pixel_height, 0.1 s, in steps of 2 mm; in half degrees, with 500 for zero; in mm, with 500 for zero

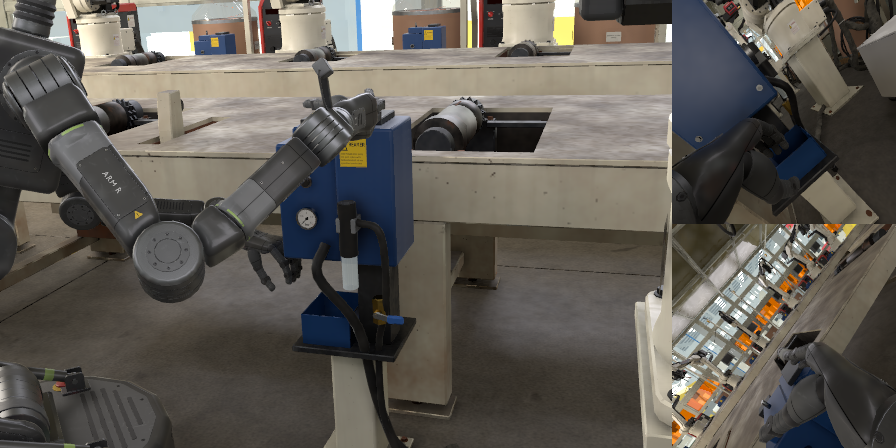R -3 192 1373, -35 -4 94, 94 -3 34, 96, tips 15 -12 123, 21 106 124, 4 106 125, -13 107 122, -28 104 102. L -159 621 1581, 38 89 -25, -75 45 48, 44, tips 15 -17 124, 21 -77 125, 4 -76 125, -12 -77 122, -28 -79 109. Camera 1059, -2 30 95, 100 5 0

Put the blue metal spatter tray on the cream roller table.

R339099433500500500500 L286285214501500501492t500495500i500504500m500504500r500505500l500506500
